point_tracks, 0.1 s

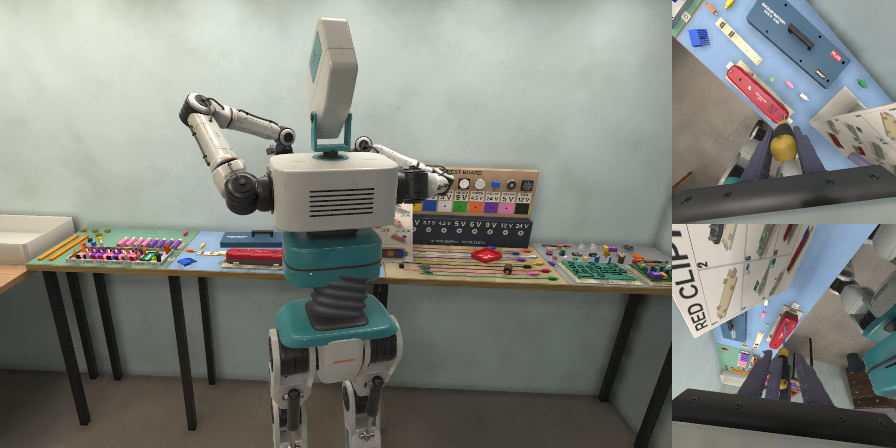R -78 -93 1530, -68 73 10, 24 35 -91, 44. L -183 -55 1513, -3 93 35, 63 -26 73, 35. Base. Camera 712, 2 -93 -35
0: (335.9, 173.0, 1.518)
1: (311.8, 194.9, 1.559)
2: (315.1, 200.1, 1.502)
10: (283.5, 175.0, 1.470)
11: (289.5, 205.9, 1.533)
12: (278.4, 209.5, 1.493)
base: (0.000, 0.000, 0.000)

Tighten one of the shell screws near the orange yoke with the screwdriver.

0: (335.9, 173.0, 1.519)
1: (311.8, 194.8, 1.560)
2: (315.1, 200.0, 1.502)
10: (282.8, 176.5, 1.470)
11: (286.0, 208.7, 1.518)
12: (280.5, 209.5, 1.508)
